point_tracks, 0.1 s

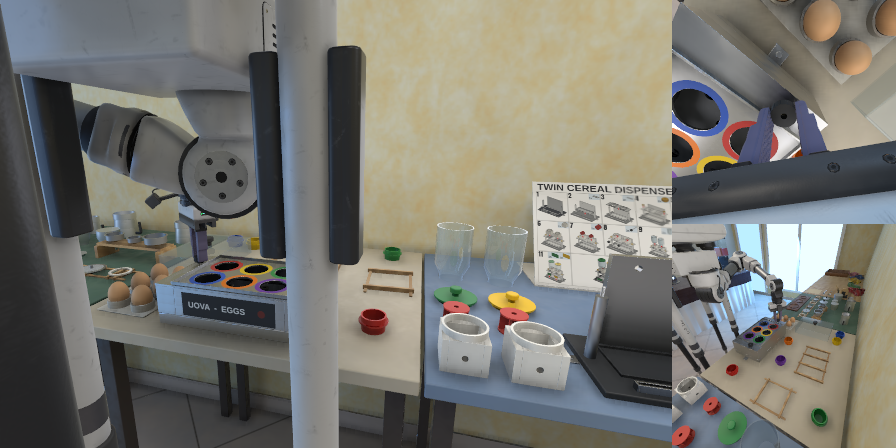R -317 71 798, -1 97 23, -64 -19 74, 25. Base. Camera 370, 1 -97 -23
0: (194.6, 202.6, 0.771)
1: (202.3, 255.9, 0.781)
2: (195.6, 251.0, 0.815)
base: (0.000, 0.000, 0.000)

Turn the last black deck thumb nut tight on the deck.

0: (194.6, 202.6, 0.771)
1: (200.2, 254.5, 0.791)
2: (197.5, 252.2, 0.806)
